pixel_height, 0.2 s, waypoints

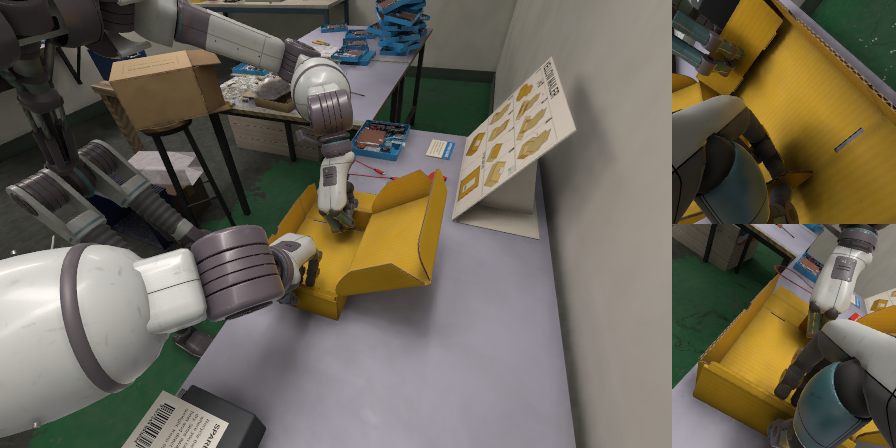R -98 476 320, -1 100 4, 36 -3 93, 24, tips 21 39 153, 30 83 155, 6 84 154. L 12 505 527, 40 91 11, 28 -24 93, 0, tips 25 -45 133, 28 -66 135, 9 -56 79. Base. Camera 533, -4 70 72, 100 5 0

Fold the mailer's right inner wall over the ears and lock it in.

R295289056500500500485t500503499i500492498m500498500 L351220027500500500500t502480488i504519487m500500500 B500500500
